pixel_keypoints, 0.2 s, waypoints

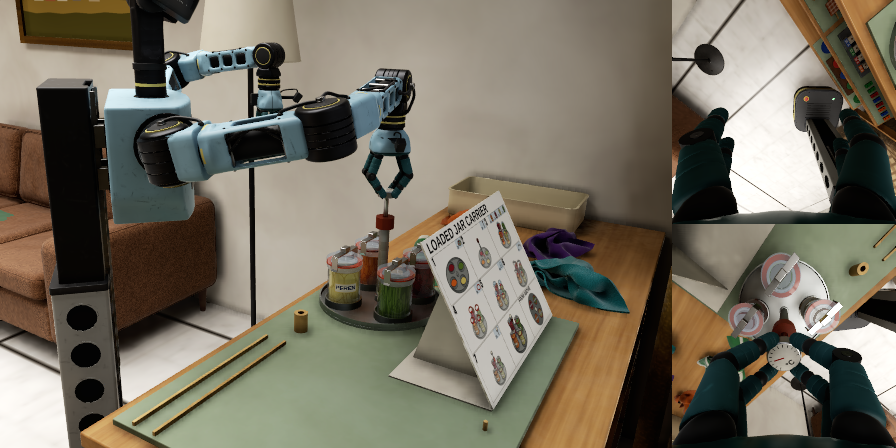R 110 -73 1319, -3 95 31, -98 3 -19, 10, tips 19 -12 130, 19 14 130, -19 14 130, -19 -14 130. L -182 -232 1673, -3 95 31, 31 30 -90, 112, tips 19 66 131, 19 -66 131, -19 -66 131, -19 66 131. Base. Camera 611, 3 -95 -31

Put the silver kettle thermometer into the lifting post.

R553370502554453501545453503t498514494i503476487m503475486r503524487 L433306500 B500500500
